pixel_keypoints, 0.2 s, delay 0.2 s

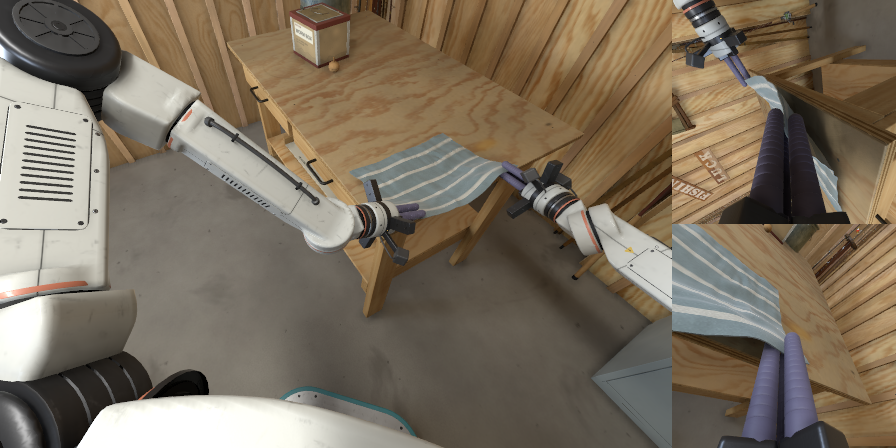R 425 -137 738, -29 -61 74, -7 -76 -65, 9. L 178 -26 651, 79 -13 60, -35 71 61, 9. Camera 1368, 0 -59 -80

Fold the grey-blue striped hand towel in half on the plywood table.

R712437461669410470671398477 L541477466577474467583462472
